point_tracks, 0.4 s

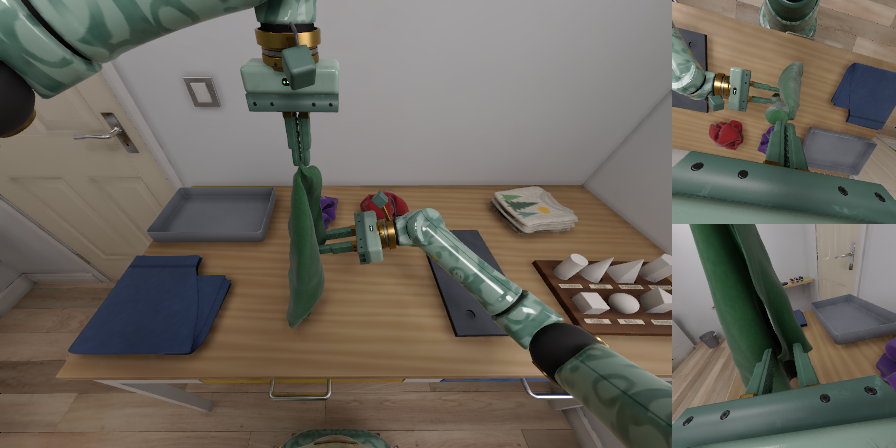R -25 41 516, -98 15 15, 0 -72 69, 26. L -53 -104 356, -1 70 72, -100 -1 -1, 3. Base. Head 0 46. Camera 597, 0 -70 -72
0: (377.8, 233.6, 0.498)
1: (323.4, 249.9, 0.500)
2: (324.0, 233.7, 0.532)
10: (290.6, 62.0, 0.270)
11: (293.1, 155.2, 0.356)
12: (307.7, 155.3, 0.356)
base: (0.000, 0.000, 0.000)
head: (-0.001, 0.800)

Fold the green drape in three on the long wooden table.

0: (372.3, 234.3, 0.500)
1: (318.1, 250.5, 0.502)
2: (319.0, 234.4, 0.534)
10: (290.7, 61.8, 0.270)
11: (293.8, 155.2, 0.356)
12: (307.3, 155.3, 0.356)
